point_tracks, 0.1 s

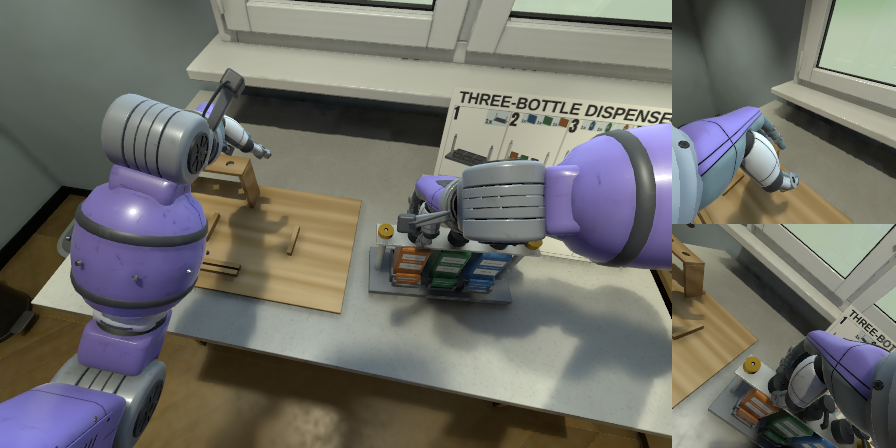R 136 9 504, -1 58 81, 0 -81 58, 25, tips 16 26 124, 24 66 126, 6 66 125, -11 43 55. L -133 -131 502, 47 11 88, 67 60 -43, 26, tips 15 -19 124, 15 -76 126, 6 -44 74, -10 -41 66. Base. Head 3 54. Camera 574, 0 -58 -81
0: (439.8, 176.3, 0.406)
1: (421.3, 240.0, 0.491)
2: (417.1, 217.3, 0.517)
3: (0.016, 0.026, 0.124)
4: (0.024, 0.066, 0.126)
5: (0.006, 0.066, 0.125)
6: (-0.011, 0.043, 0.055)
10: (186.7, 110.4, 0.396)
11: (260.5, 149.4, 0.492)
12: (244.7, 135.3, 0.512)
13: (0.015, -0.019, 0.124)
14: (0.015, -0.076, 0.126)
15: (0.006, -0.044, 0.074)
16: (-0.010, -0.041, 0.066)
base: (0.000, 0.000, 0.000)
head: (0.051, 0.948)

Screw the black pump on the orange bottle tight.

0: (439.8, 176.7, 0.406)
1: (420.9, 236.5, 0.495)
2: (418.1, 221.4, 0.512)
3: (0.018, 0.042, 0.120)
4: (0.023, 0.058, 0.124)
5: (0.006, 0.058, 0.123)
10: (186.8, 110.7, 0.397)
11: (260.6, 149.6, 0.492)
12: (244.8, 135.6, 0.512)
14: (0.015, -0.075, 0.126)
16: (-0.010, -0.040, 0.065)
head: (0.049, 0.946)
